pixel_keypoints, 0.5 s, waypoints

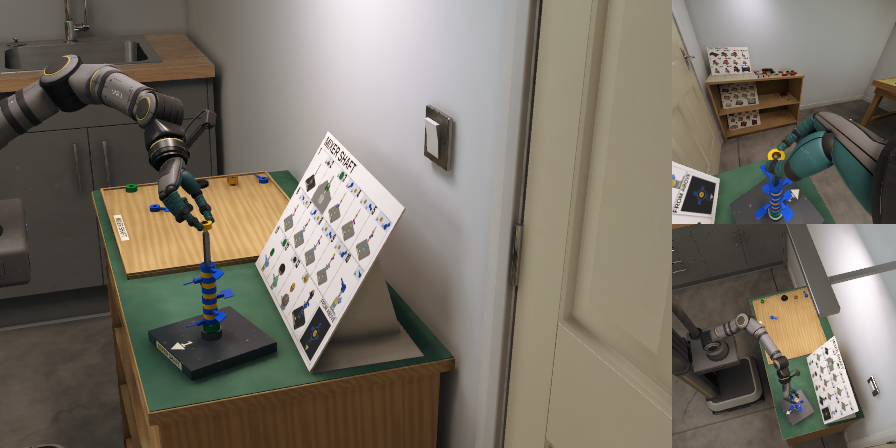R -209 -5 1418, 62 79 4, -39 35 -85, 8, tips 14 24 105, 13 53 106, 5 37 57. Base. Camera 760, 0 -93 -38

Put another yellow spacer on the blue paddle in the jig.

R322456515372540512366547517t500506498i501494499m500500500 B500500500
